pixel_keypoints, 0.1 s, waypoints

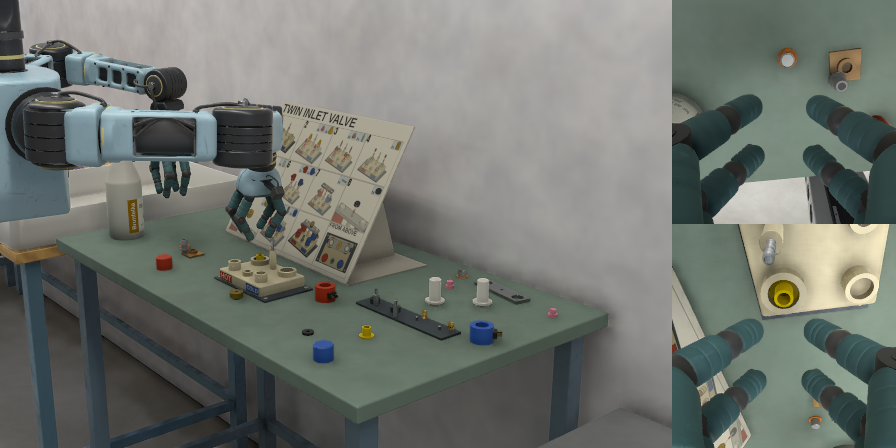R -157 9 1790, -10 89 45, -86 14 -49, 23, tips 19 -20 131, 19 20 131, -19 20 131, -19 -20 131. L -351 -76 1952, 0 96 27, 51 23 -83, 26, tips 19 21 131, 19 -21 131, -19 -21 131, -19 21 131. Base. Camera 1354, -1 -96 -27

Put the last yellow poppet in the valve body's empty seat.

R428406485434488487411493485t500499500i500501500m500501500r500499500 L332362500339448501333442498t500500500i500500500m500500500r500500500
